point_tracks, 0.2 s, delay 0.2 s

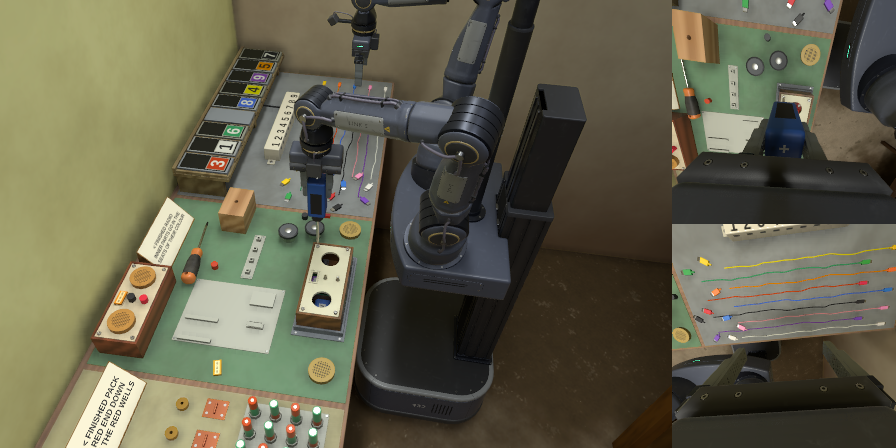R 74 -447 1531, -1 69 72, 17 -71 68, 110. L -43 -76 1188, -1 69 72, 99 10 -8, 42. Base. Camera 1890, 2 -69 -72
0: (362.3, 31.0, 1.445)
1: (357.1, 81.9, 1.487)
2: (363.1, 59.2, 1.576)
10: (315.5, 147.7, 1.101)
11: (329.8, 190.9, 1.186)
12: (302.8, 188.4, 1.191)
base: (0.000, 0.000, 0.000)

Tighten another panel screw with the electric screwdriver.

0: (362.4, 31.1, 1.445)
1: (357.2, 81.9, 1.487)
2: (363.2, 59.2, 1.576)
10: (338.8, 148.0, 1.093)
11: (349.3, 191.5, 1.177)
12: (326.5, 189.0, 1.182)
